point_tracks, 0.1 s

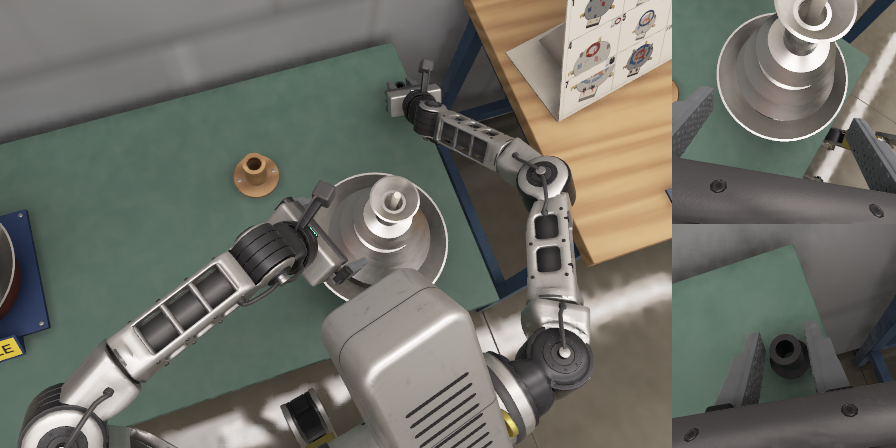R 145 -317 1345, -20 -53 83, 97 -20 11, 33. L -3 15 893, 40 -10 91, 64 74 -20, 110. Base. Camera 1937, 5 -30 -95
0: (415.5, 102.6, 1.246)
1: (387.5, 85.8, 1.342)
2: (410.0, 81.8, 1.348)
10: (296.1, 244.1, 0.783)
11: (360.5, 265.7, 0.880)
12: (305.8, 201.6, 0.905)
base: (0.000, 0.000, 0.000)

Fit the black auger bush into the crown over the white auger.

0: (415.3, 102.9, 1.246)
1: (393.2, 84.9, 1.344)
2: (404.3, 82.9, 1.347)
10: (277.1, 257.1, 0.790)
11: (342.9, 277.9, 0.886)
12: (289.1, 213.6, 0.912)
